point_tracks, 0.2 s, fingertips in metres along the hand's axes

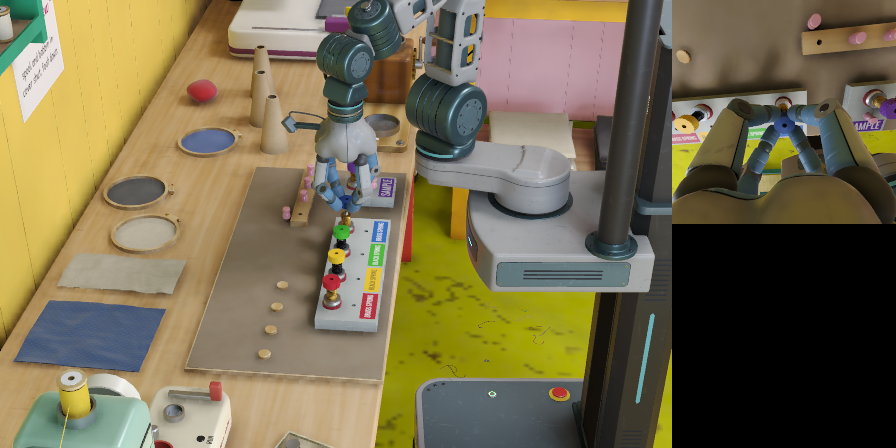R 17 -45 1938, 1 85 53, 84 -30 46, 21, tips 0 -19 157, 20 0 158, 0 21 157, -20 0 157. Base. Camera 1096, -1 -84 -54
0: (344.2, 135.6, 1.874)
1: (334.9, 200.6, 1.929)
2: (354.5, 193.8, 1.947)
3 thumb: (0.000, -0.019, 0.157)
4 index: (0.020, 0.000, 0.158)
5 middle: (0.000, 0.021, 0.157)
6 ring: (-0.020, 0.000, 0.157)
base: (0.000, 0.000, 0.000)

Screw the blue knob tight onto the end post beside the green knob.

0: (343.8, 138.6, 1.875)
1: (338.1, 202.2, 1.933)
2: (350.5, 197.9, 1.945)
3 thumb: (0.000, -0.006, 0.151)
4 index: (0.001, 0.000, 0.148)
5 middle: (0.000, 0.002, 0.148)
6 ring: (-0.004, 0.000, 0.148)
